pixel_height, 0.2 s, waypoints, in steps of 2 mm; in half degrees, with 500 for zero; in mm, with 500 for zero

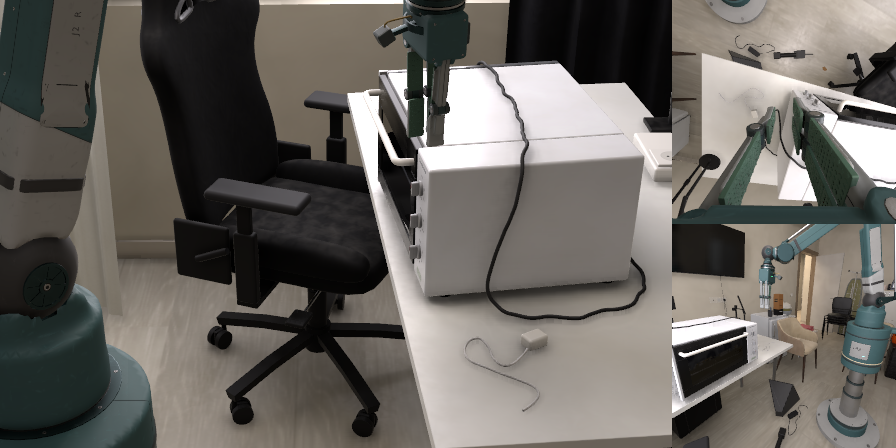R 148 731 1663, 0 100 7, -33 -7 94, 30. Camera 1854, 0 48 88, 100 1 0

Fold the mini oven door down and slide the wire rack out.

R424118557496475489500
